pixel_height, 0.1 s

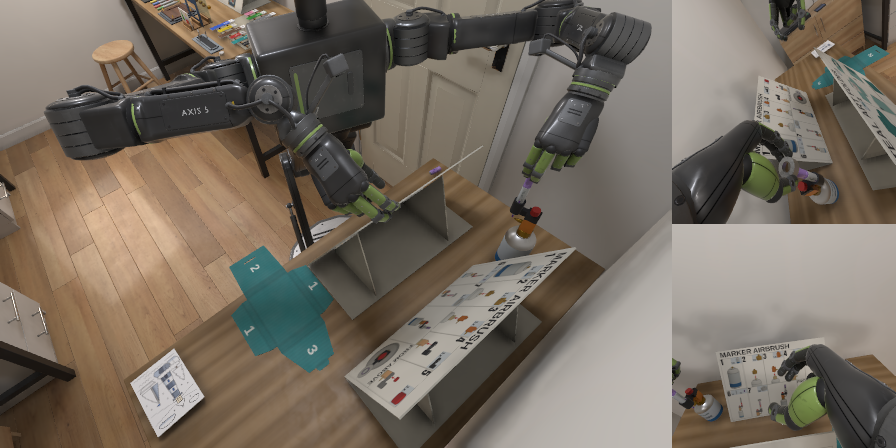R 36 443 383, 62 77 14, 23 0 -97, 40, tips 15 19 124, 24 74 125, 6 74 125, -10 40 66, -21 39 60. L 330 510 484, 0 100 0, 62 0 79, 24, tips 15 -25 125, 23 -63 125, 6 -64 126, -10 -42 56, -22 -42 51. Base. Camera 825, -7 80 60, 100 9 0

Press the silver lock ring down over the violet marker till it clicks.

R383194382500500500499t500500500i500500500m500500500l500501499 L534167310497500497485t501483496i499506498m500509496r500500500l500500500
